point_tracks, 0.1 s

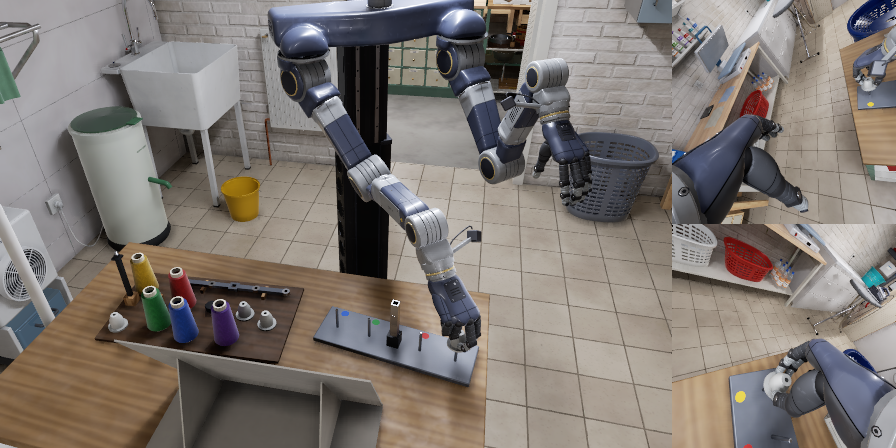R 250 229 1057, 4 82 57, 44 49 -75, 23, tips 15 27 124, 24 65 126, 6 65 125, -10 43 56, -22 42 51. L 469 -82 1128, 3 82 57, -26 -54 80, 96, tips 15 12 123, 21 -106 124, 4 -106 125, -13 -107 122, -28 -104 102. Base. Camera 1756, -4 -82 -57
0: (463.6, 291.6, 0.988)
1: (451.4, 328.8, 1.073)
2: (464.5, 342.7, 1.041)
3: (0.015, 0.027, 0.124)
4: (0.024, 0.065, 0.126)
5: (0.006, 0.065, 0.125)
6: (-0.010, 0.043, 0.056)
7: (-0.022, 0.042, 0.051)
10: (563.0, 134.7, 1.059)
11: (535.8, 172.9, 1.174)
12: (567.5, 199.0, 1.082)
13: (0.015, 0.012, 0.123)
14: (0.021, -0.106, 0.124)
15: (0.004, -0.106, 0.125)
16: (-0.013, -0.107, 0.122)
17: (-0.028, -0.104, 0.102)
base: (0.000, 0.000, 0.000)

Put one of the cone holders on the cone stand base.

0: (462.8, 293.5, 0.991)
1: (452.9, 332.8, 1.070)
2: (461.5, 341.9, 1.049)
3: (0.017, 0.038, 0.122)
4: (0.023, 0.058, 0.124)
5: (0.006, 0.061, 0.123)
6: (-0.010, 0.044, 0.056)
7: (-0.021, 0.042, 0.051)
10: (562.9, 134.8, 1.059)
11: (535.8, 173.0, 1.174)
12: (567.4, 199.0, 1.082)
